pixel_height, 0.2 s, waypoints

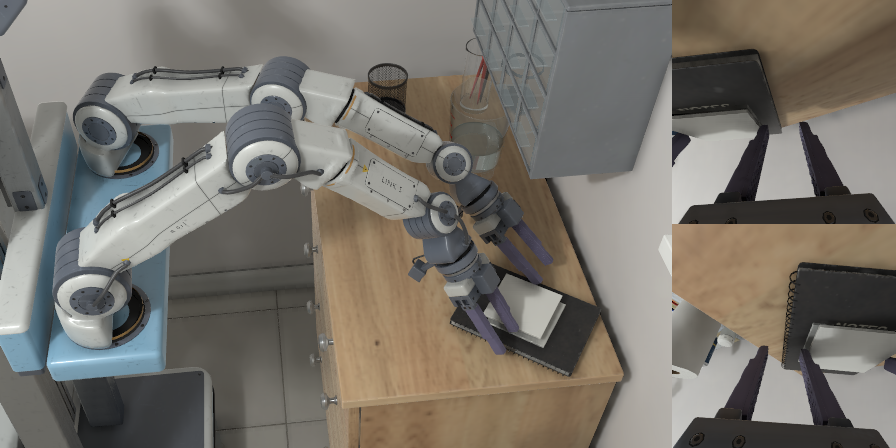R 260 1100 794, 52 79 -33, 52 1 85, 40. L 339 1099 935, 66 65 -39, 51 -1 86, 39. Camera 1138, -1 73 69, 100 1 0

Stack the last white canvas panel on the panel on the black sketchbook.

R506339031501499499501 L540274031499501500501
